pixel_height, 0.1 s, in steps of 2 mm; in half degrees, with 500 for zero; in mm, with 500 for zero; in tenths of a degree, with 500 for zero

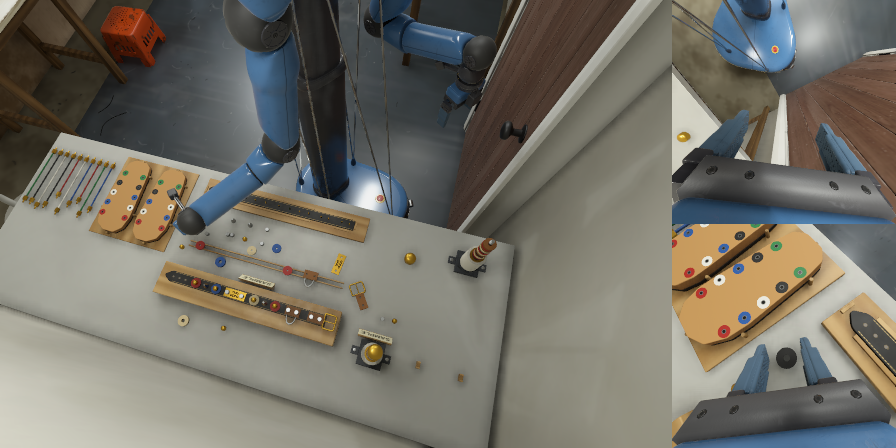R -519 1111 447, -41 82 39, 68 0 73, 45. L 310 929 689, 0 100 0, 80 0 59, 94. Base. Camera 1953, -4 94 35, 100 4 0

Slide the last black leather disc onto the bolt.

R190217419 L454112512 B500500500
